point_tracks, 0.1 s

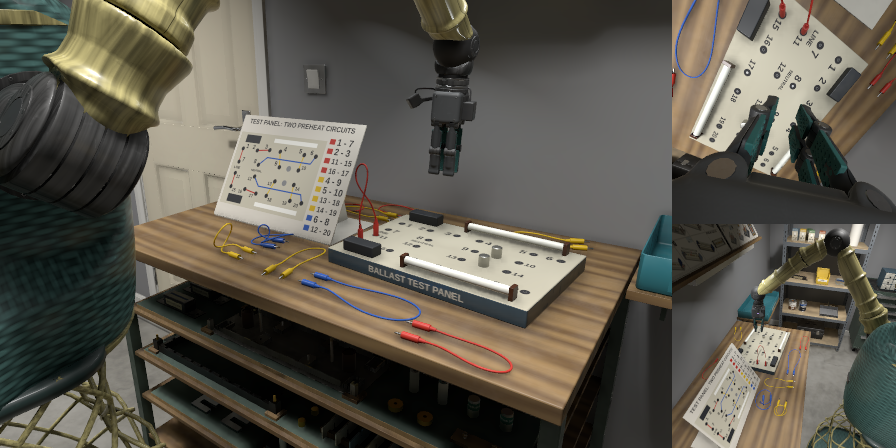R 222 -123 1050, -3 94 34, 42 -30 85, 26. Base. Camera 441, -2 -95 -33
0: (449.1, 103.9, 1.009)
1: (440.3, 165.6, 1.030)
2: (445.7, 161.1, 1.070)
base: (0.000, 0.000, 0.000)

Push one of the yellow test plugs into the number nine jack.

0: (468.7, 108.8, 1.026)
1: (467.4, 170.0, 1.042)
2: (471.2, 165.2, 1.081)
